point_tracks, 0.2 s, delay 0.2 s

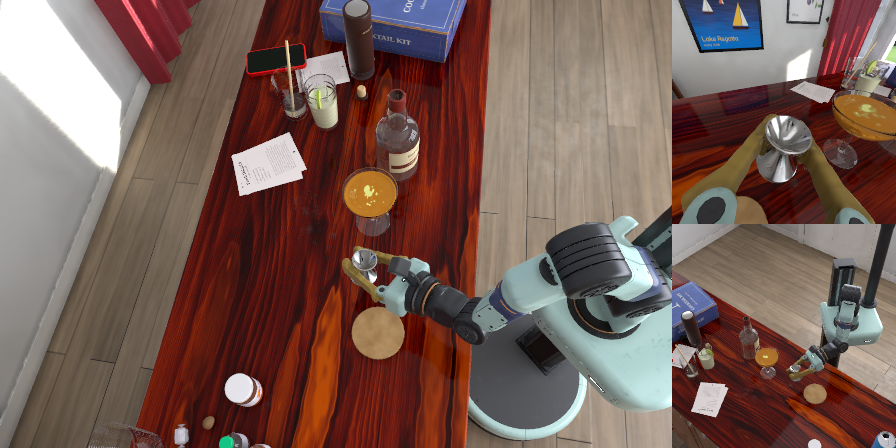R 34 64 856, -76 -34 55, 62 -64 46, 14. Camera 923, -11 -42 -90
0: (414.9, 290.0, 0.789)
1: (348.8, 267.4, 0.848)
2: (361.1, 253.8, 0.864)

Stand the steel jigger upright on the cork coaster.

0: (425.1, 324.0, 0.812)
1: (358.2, 307.4, 0.870)
2: (366.4, 291.4, 0.880)
